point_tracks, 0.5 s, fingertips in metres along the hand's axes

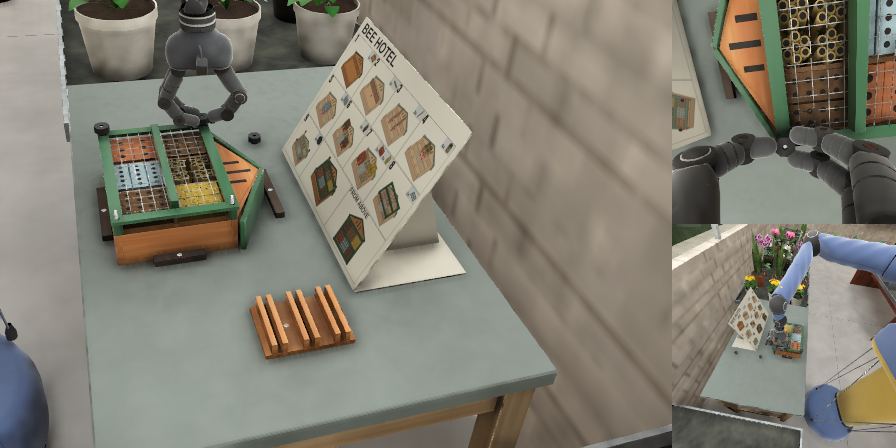R -240 -186 1329, -6 80 60, -99 4 -15, 13, tips 0 -20 158, 15 16 160, -15 15 160. Base. Camera 754, 7 -80 -60
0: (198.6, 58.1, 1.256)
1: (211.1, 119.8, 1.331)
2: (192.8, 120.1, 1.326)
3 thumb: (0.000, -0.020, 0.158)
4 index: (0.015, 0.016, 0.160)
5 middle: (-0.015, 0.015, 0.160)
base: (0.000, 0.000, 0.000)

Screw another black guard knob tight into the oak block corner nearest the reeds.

0: (198.2, 58.5, 1.255)
1: (204.8, 122.3, 1.323)
2: (198.0, 118.0, 1.334)
3 thumb: (0.000, -0.009, 0.153)
4 index: (0.015, 0.007, 0.156)
5 middle: (-0.015, 0.007, 0.155)
